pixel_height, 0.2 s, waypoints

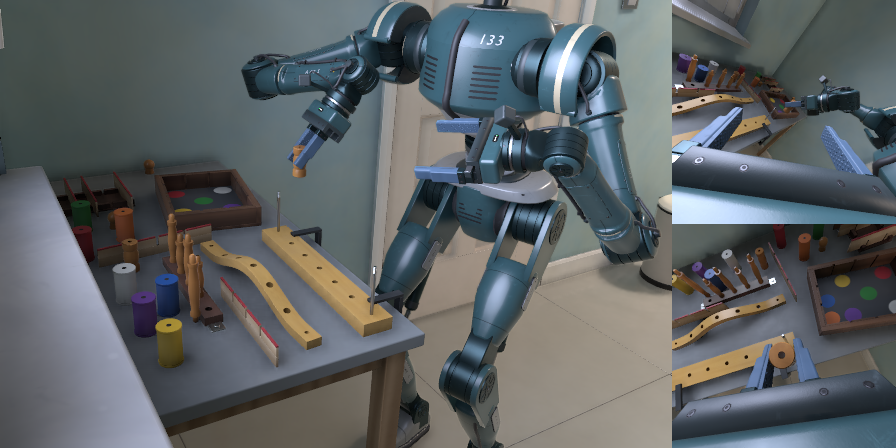R -59 410 1234, -57 78 -26, -41 1 91, 27. L 177 312 1025, -87 16 46, 36 -42 83, 110. Base. Camera 586, 2 41 91, 100 -5 0

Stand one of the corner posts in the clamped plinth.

R299164166500500499474 L433148274 B500500500
